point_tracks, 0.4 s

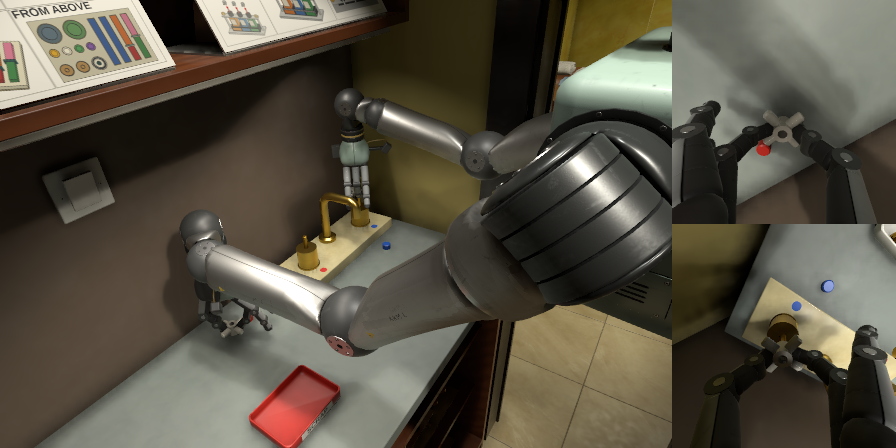R 59 -95 1167, 11 84 53, -3 53 -85, 17, tips 0 -20 145, 23 86 142, 0 15 146, -23 89 140. L -222 211 903, 11 85 51, -98 16 -7, 19, tips 0 18 145, 23 -78 145, 0 -19 146, -23 -89 140. Base. Camera 664, -9 -85 -51
0: (353.0, 147.1, 1.104)
1: (356.6, 185.2, 1.183)
2: (356.8, 191.5, 1.151)
3: (0.000, -0.020, 0.145)
4: (0.023, 0.086, 0.142)
5: (0.000, 0.015, 0.146)
6: (-0.023, 0.089, 0.140)
10: (215.9, 278.1, 0.842)
11: (220.8, 324.4, 0.902)
12: (239.1, 321.2, 0.904)
13: (0.000, 0.018, 0.145)
14: (0.023, -0.078, 0.145)
15: (0.000, -0.019, 0.146)
16: (-0.023, -0.089, 0.140)
base: (0.000, 0.000, 0.000)

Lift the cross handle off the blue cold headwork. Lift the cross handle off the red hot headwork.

0: (371.0, 146.8, 1.078)
1: (370.7, 185.9, 1.156)
2: (370.1, 190.2, 1.137)
3: (0.000, -0.013, 0.143)
4: (0.023, 0.088, 0.140)
5: (0.000, 0.007, 0.143)
6: (-0.023, 0.086, 0.142)
10: (218.5, 285.3, 0.852)
11: (226.6, 330.1, 0.912)
12: (237.6, 328.2, 0.914)
13: (0.000, 0.012, 0.143)
14: (0.023, -0.077, 0.145)
15: (0.000, -0.010, 0.144)
